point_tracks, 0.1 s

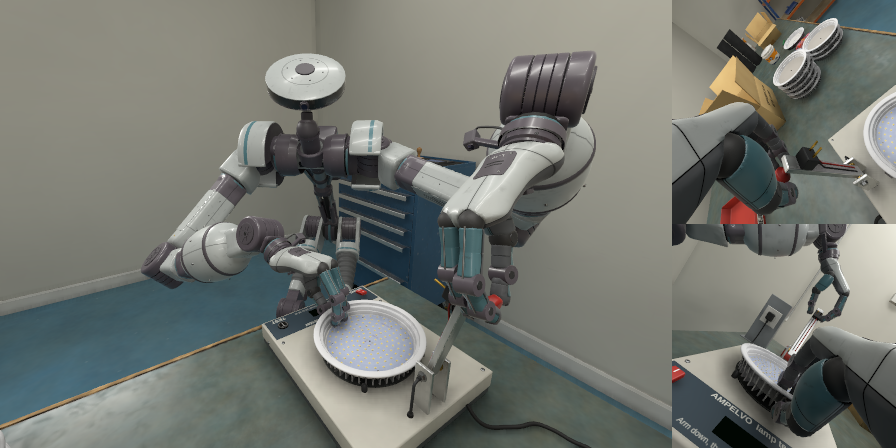R -1 181 620, 41 91 -11, 58 -35 -73, 8, tips 22 40 153, 30 67 154, 6 69 153. L 172 82 352, 14 98 12, 82 -19 53, 26, tips 22 -35 153, 30 -82 154, 6 -81 155. Camera 454, -1 -95 -33
0: (310.8, 258.3, 0.633)
1: (330.6, 314.7, 0.630)
2: (338.9, 312.8, 0.610)
3: (0.022, 0.040, 0.153)
4: (0.030, 0.067, 0.154)
5: (0.006, 0.069, 0.153)
10: (477.9, 189.5, 0.338)
11: (498.2, 289.0, 0.365)
12: (475.2, 301.7, 0.340)
13: (0.022, -0.035, 0.153)
14: (0.030, -0.082, 0.154)
15: (0.006, -0.081, 0.155)

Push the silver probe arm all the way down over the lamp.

0: (311.2, 260.9, 0.634)
1: (330.8, 317.1, 0.632)
2: (338.6, 315.6, 0.612)
3: (0.021, 0.043, 0.152)
4: (0.030, 0.069, 0.155)
5: (0.005, 0.071, 0.154)
10: (478.1, 189.0, 0.337)
11: (496.7, 289.6, 0.362)
12: (477.4, 300.2, 0.342)
13: (0.022, -0.039, 0.153)
14: (0.030, -0.078, 0.154)
15: (0.006, -0.076, 0.155)
